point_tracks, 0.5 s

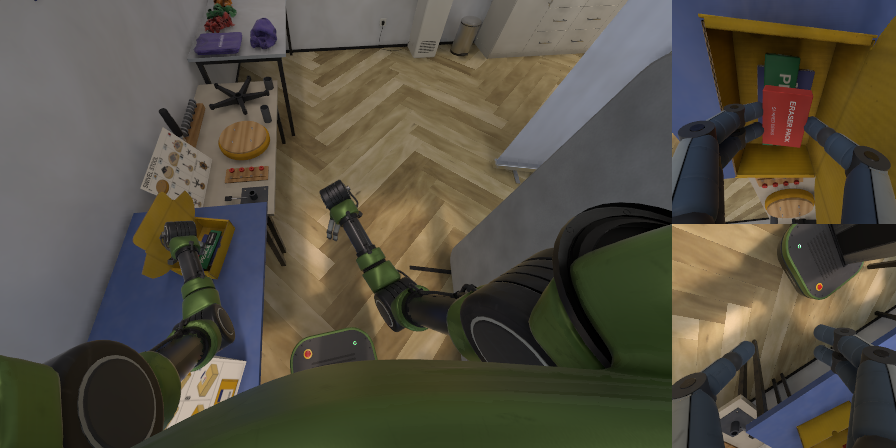R 1 23 920, -8 69 72, -30 67 -68, 59, tips 0 -39 145, 12 38 147, -12 38 147. L -560 99 946, -6 36 93, -99 -12 -1, 38, tips 0 28 144, 12 -27 146, -12 -27 146. Base. Camera 992, 0 -49 -87
0: (338.2, 205.7, 0.833)
1: (338.3, 222.0, 0.947)
2: (332.0, 236.2, 0.893)
3: (0.000, -0.039, 0.145)
4: (0.012, 0.038, 0.147)
5: (-0.012, 0.038, 0.147)
10: (175.5, 239.1, 0.834)
11: (185.3, 247.3, 0.945)
12: (200.1, 249.0, 0.946)
13: (0.000, 0.028, 0.144)
14: (0.012, -0.027, 0.146)
15: (-0.012, -0.027, 0.146)
base: (0.000, 0.000, 0.000)

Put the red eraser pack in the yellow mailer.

0: (338.2, 205.7, 0.833)
1: (337.4, 224.0, 0.939)
2: (333.0, 234.0, 0.901)
3: (0.000, -0.027, 0.145)
4: (0.012, 0.026, 0.147)
5: (-0.012, 0.026, 0.147)
10: (179.6, 243.9, 0.870)
11: (192.9, 251.9, 0.983)
12: (203.1, 252.8, 0.980)
13: (0.000, 0.013, 0.140)
14: (0.012, -0.015, 0.143)
15: (-0.012, -0.015, 0.143)
